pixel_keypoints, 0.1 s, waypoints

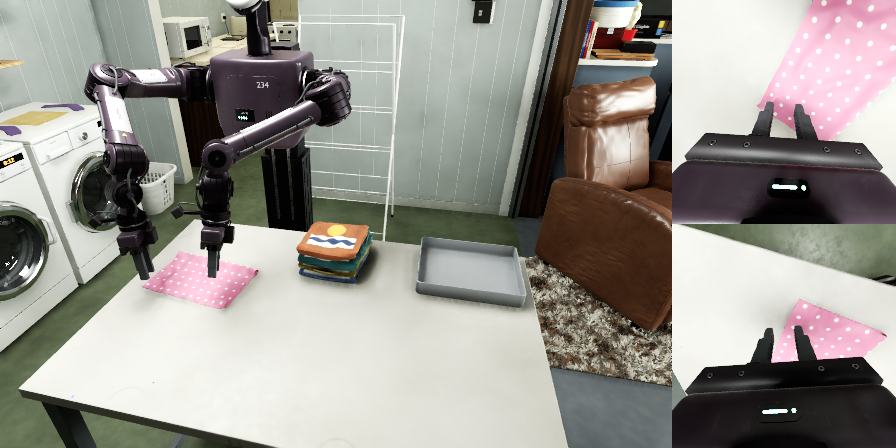R -476 119 1088, 9 92 38, -8 -37 92, 29. L -304 112 1074, -12 94 31, -9 -32 94, 29. Base. Camera 1513, -1 -86 -51

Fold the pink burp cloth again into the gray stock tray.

R298504502310576504313560508 L374489525372551521372562523 B500501500
